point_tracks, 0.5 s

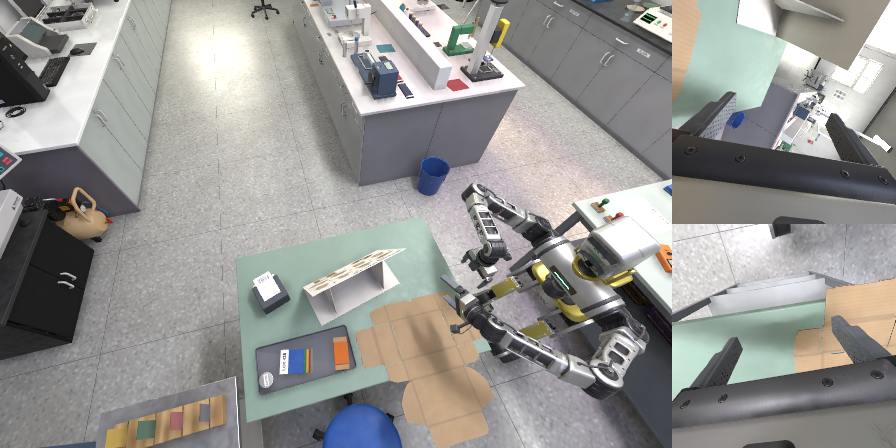R 565 203 1183, 1 55 83, 32 79 -53, 110. L 410 241 1065, -40 -45 80, -30 -75 -58, 110. Base. Camera 1241, -1 -55 -83
0: (483.5, 259.1, 1.083)
1: (462.6, 258.7, 1.218)
2: (480.4, 286.3, 1.149)
10: (470.0, 309.8, 0.970)
11: (443.5, 276.3, 1.027)
12: (446.3, 298.0, 1.103)
base: (0.000, 0.000, 0.000)

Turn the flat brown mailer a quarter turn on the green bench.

0: (483.4, 259.1, 1.084)
1: (462.5, 258.7, 1.218)
2: (480.4, 286.3, 1.149)
10: (467.7, 313.3, 0.997)
11: (442.0, 287.2, 1.106)
12: (448.4, 318.6, 1.119)
